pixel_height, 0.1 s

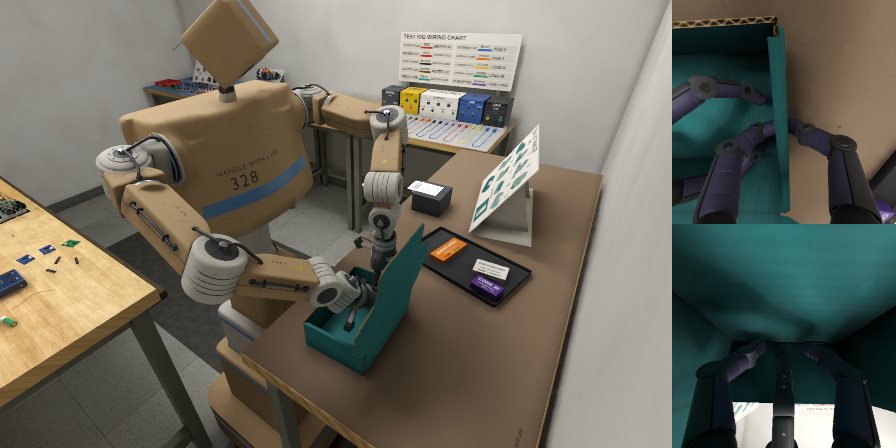R 78 694 682, 40 70 59, -82 -1 57, 43, tips 0 -30 146, 0 30 146. L 95 684 708, 0 100 -2, 56 2 83, 3, tips 0 10 142, 0 -9 141. Base. Camera 719, -2 55 83, 100 5 0

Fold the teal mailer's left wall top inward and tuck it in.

R378298013501500499501t500500500i500500500 L381289029500500500498t500484492i500524488 B500500500
